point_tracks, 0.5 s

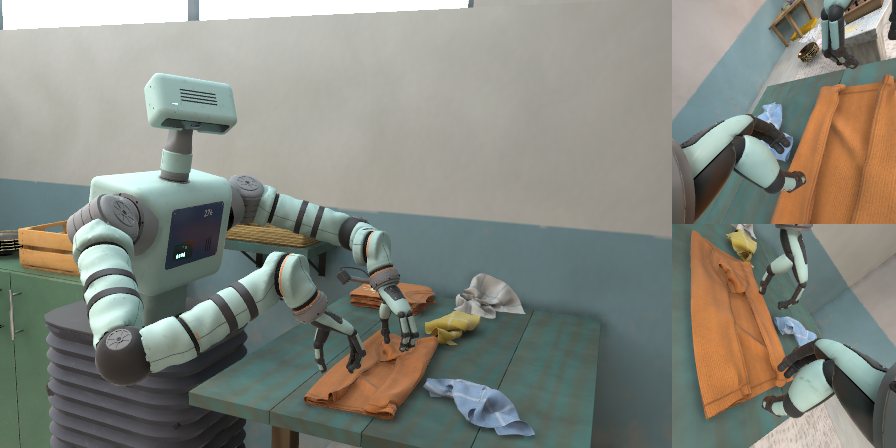R 2 259 1141, -2 99 16, 98 -1 22, 37, tips 12 15 104, 18 64 105, 3 64 105. L 121 241 1271, -3 99 16, -61 -15 78, 37, tips 12 -15 104, 18 -64 105, 4 -64 105. Base. Camera 1324, 3 -99 -16
0: (337.4, 301.2, 1.122)
1: (320.6, 365.7, 1.135)
2: (351.0, 363.8, 1.147)
3: (0.012, 0.015, 0.104)
4: (0.018, 0.064, 0.105)
5: (0.003, 0.064, 0.105)
10: (396.9, 284.1, 1.252)
11: (385.0, 337.3, 1.293)
12: (404.1, 345.5, 1.249)
13: (0.012, -0.015, 0.104)
14: (0.018, -0.064, 0.105)
15: (0.004, -0.064, 0.105)
base: (0.000, 0.000, 0.000)

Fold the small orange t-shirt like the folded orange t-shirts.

0: (326.0, 303.4, 1.136)
1: (310.2, 368.1, 1.145)
2: (338.7, 364.0, 1.167)
3: (0.012, 0.014, 0.104)
10: (392.9, 296.4, 1.172)
11: (384.1, 352.1, 1.217)
12: (396.9, 362.8, 1.165)
13: (0.013, -0.015, 0.104)
15: (0.004, -0.065, 0.105)
